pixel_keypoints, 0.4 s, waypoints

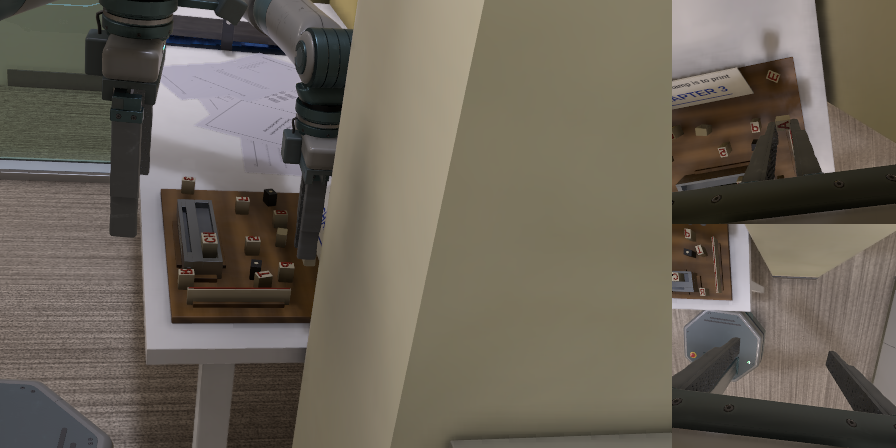R -205 -33 913, -14 88 46, 10 47 -88, 128. L -41 27 1220, -13 88 45, 16 47 -87, 20. Camera 686, 13 -88 -45

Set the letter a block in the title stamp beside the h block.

R300280500 L454373513438501515451488510
